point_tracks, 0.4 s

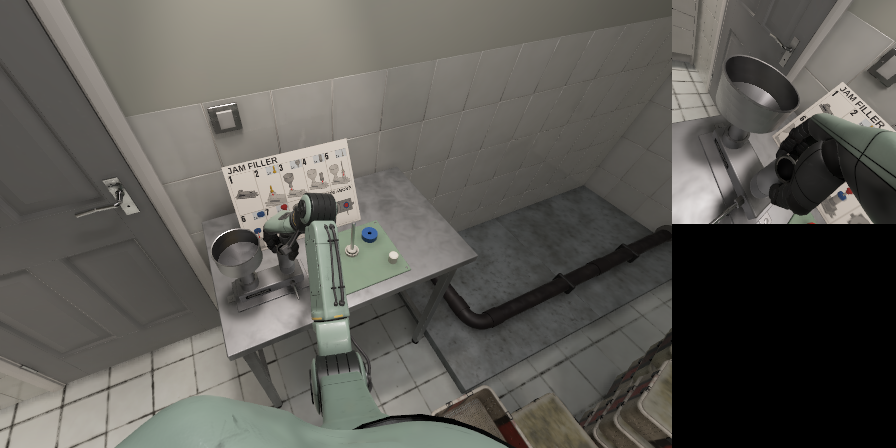R -148 77 883, 0 68 74, -78 -46 42, 36, tips 18 29 148, 31 84 150, 8 84 149, -13 49 75. Base. Head 45 48. Camera 853, 0 -67 -74
0: (277.6, 221.6, 0.794)
1: (290.5, 255.1, 0.871)
2: (276.5, 245.2, 0.895)
3: (0.018, 0.029, 0.148)
4: (0.031, 0.084, 0.150)
5: (0.008, 0.084, 0.149)
6: (-0.013, 0.049, 0.075)
base: (0.000, 0.000, 0.000)
head: (0.779, 0.837)

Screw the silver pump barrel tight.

0: (277.4, 221.4, 0.794)
1: (284.4, 255.5, 0.869)
2: (282.0, 244.4, 0.896)
3: (0.021, 0.046, 0.144)
4: (0.029, 0.074, 0.148)
5: (0.008, 0.076, 0.147)
6: (-0.013, 0.050, 0.070)
head: (0.777, 0.837)
